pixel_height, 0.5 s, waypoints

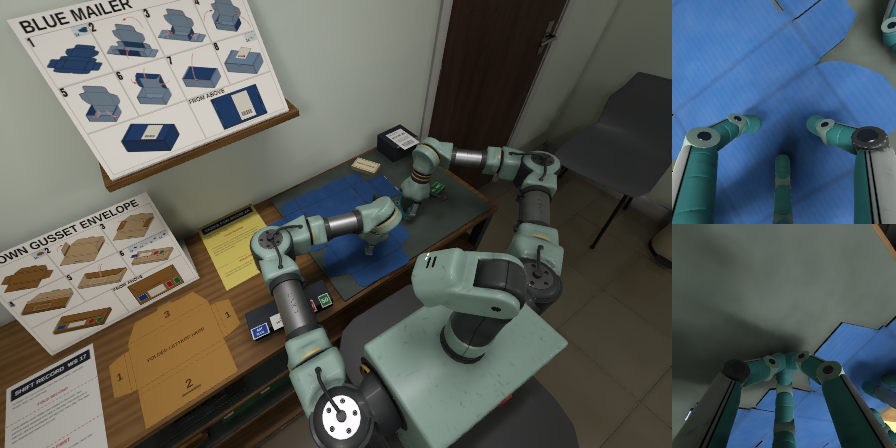R 184 839 722, -20 97 -13, -80 -24 -54, 0, tips 0 -4 145, 5 4 146, -5 4 146. L 51 825 621, -11 91 40, 92 -7 39, 53, tips 0 36 146, 31 -18 146, -27 -18 146. Base. Camera 862, -5 77 64, 100 6 0

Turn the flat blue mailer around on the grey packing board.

R391218023500500500547t500527479i464478464m536479463 L379254035499500499511t500500500i500500500m482498502 B500500500
